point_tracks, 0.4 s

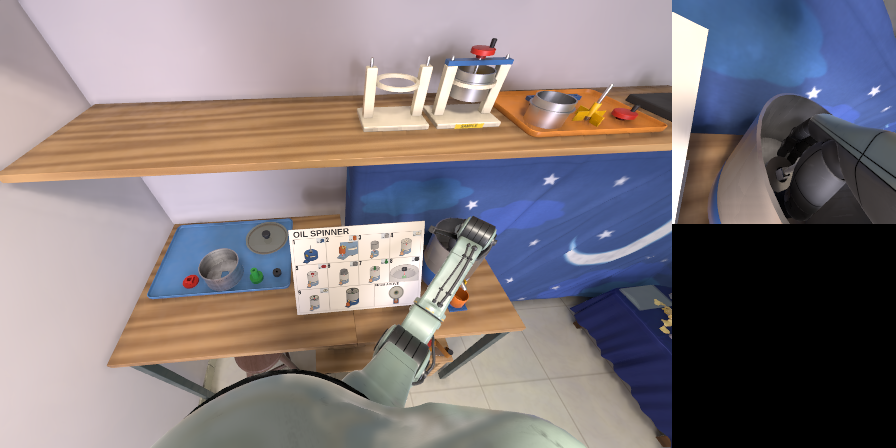R 400 102 863, 0 69 72, 57 -59 57, 55, tips 19 17 149, 31 90 150, 8 91 150, -14 51 68. Base. Head -30 47. Camera 1628, 0 -68 -73
0: (464.1, 229.0, 0.777)
1: (447.7, 259.8, 0.842)
2: (454.3, 245.6, 0.884)
3: (0.019, 0.017, 0.149)
4: (0.031, 0.090, 0.150)
5: (0.008, 0.091, 0.150)
6: (-0.014, 0.051, 0.068)
base: (0.000, 0.000, 0.000)
head: (-0.527, 0.823)

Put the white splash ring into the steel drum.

0: (464.1, 229.1, 0.777)
1: (446.9, 261.5, 0.838)
2: (455.0, 244.2, 0.889)
3: (0.019, 0.010, 0.149)
4: (0.031, 0.100, 0.150)
5: (0.008, 0.100, 0.150)
6: (-0.014, 0.050, 0.074)
